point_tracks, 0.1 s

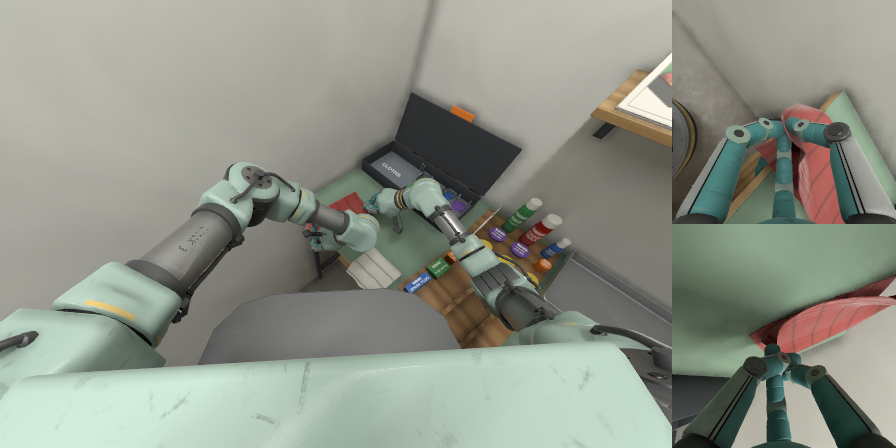R 110 -56 823, -55 10 83, -80 -32 -50, 17, tips 0 14 138, -21 6 134, -1 -14 140. L -68 42 766, -56 9 82, -41 -90 -18, 0, tips 0 10 144, 3 -4 142, -7 -4 143. Base. Head -3 56. Camera 1493, 0 -55 -83
0: (392.0, 201.1, 0.724)
1: (370.2, 209.1, 0.832)
2: (362.4, 205.3, 0.814)
3: (0.000, 0.014, 0.138)
4: (-0.021, 0.006, 0.134)
5: (-0.001, -0.014, 0.140)
10: (334.7, 234.1, 0.667)
11: (312.9, 233.2, 0.764)
12: (315.5, 238.6, 0.768)
13: (0.000, 0.010, 0.144)
14: (0.003, -0.004, 0.142)
15: (-0.007, -0.004, 0.143)
base: (0.000, 0.000, 0.000)
head: (-0.053, 0.979)

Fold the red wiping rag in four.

0: (391.9, 201.0, 0.724)
1: (372.6, 210.2, 0.838)
2: (359.7, 203.9, 0.808)
3: (0.000, 0.023, 0.130)
4: (-0.026, -0.015, 0.121)
5: (0.028, -0.016, 0.117)
10: (334.6, 234.1, 0.667)
11: (311.5, 230.5, 0.763)
12: (316.6, 241.3, 0.770)
13: (0.000, -0.011, 0.130)
14: (-0.018, 0.011, 0.121)
15: (0.018, 0.010, 0.122)
